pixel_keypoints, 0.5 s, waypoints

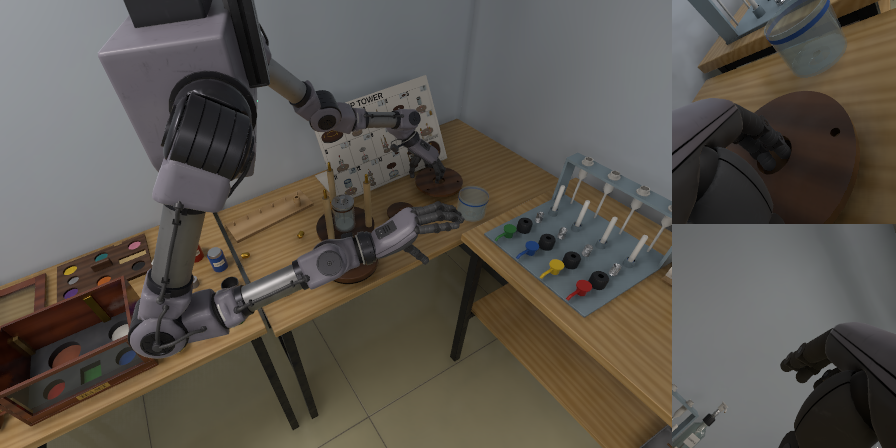R 204 25 798, 91 27 31, 38 -82 -42, 96, tips 15 -12 123, 26 105 124, 5 106 125, -16 106 122, -40 102 103. L 319 -169 1426, 10 72 69, -91 -21 35, 74, tips 15 -2 124, 25 -92 125, 5 -91 125, -11 -40 66, -27 -38 59. Base. Camera 925, -10 -72 -69

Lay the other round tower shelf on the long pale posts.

R548493500586551500614481500 L589386500578426496596431504t500484500i498517500m500515500r500500499l500500500 B500500500
